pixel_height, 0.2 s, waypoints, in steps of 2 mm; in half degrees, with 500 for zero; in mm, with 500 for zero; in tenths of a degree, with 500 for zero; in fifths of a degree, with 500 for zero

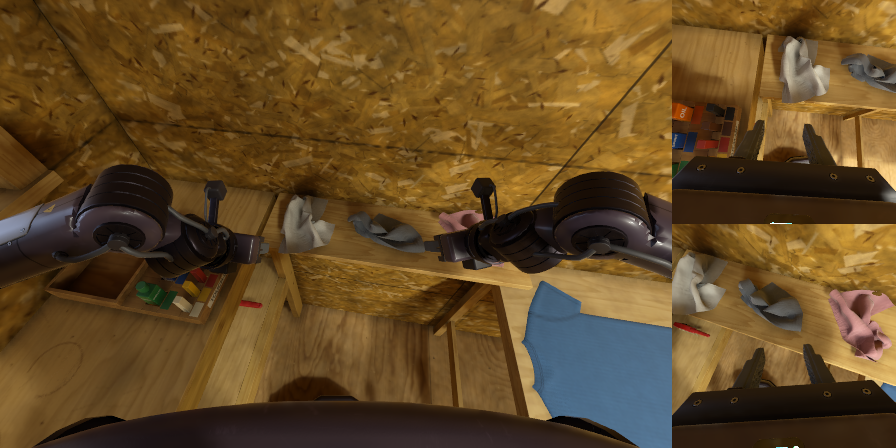R 222 455 309, -13 83 55, 97 -1 24, 50. L -176 454 301, 9 83 55, 99 0 -16, 50. Base. Head 0 52. Camera 1635, 0 78 62, 100 0 0

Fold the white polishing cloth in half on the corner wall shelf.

R429237587498489498500 L253243586496499501501 B500500500 E500500
